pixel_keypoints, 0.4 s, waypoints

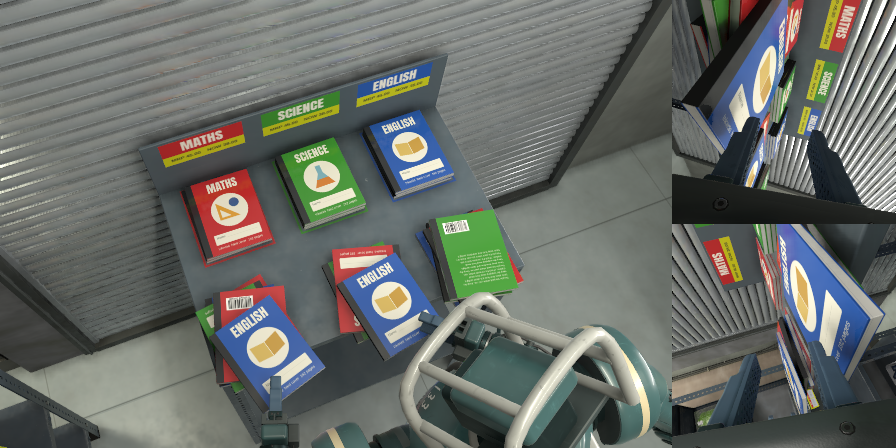R 187 206 1394, -87 -31 37, 17 53 83, 43. L -117 320 1305, -4 -78 62, 4 -62 -78, 43. Base. Camera 2302, 2 -45 -90

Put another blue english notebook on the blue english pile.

R653708531601665521599676514 L455865530444775517445782511 B500500500
